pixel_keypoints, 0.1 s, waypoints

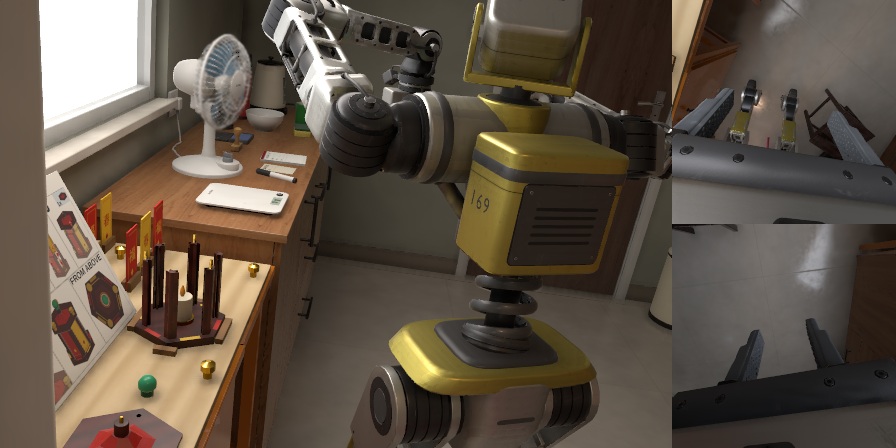R 406 -106 1461, -12 93 35, -99 -10 -8, 50. L 137 -147 1291, -12 93 35, 95 0 31, 110. Base. Camera 1373, 12 -93 -35

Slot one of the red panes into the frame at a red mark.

R688353501690432500661427500 L576301501596392501537388501 B524500500
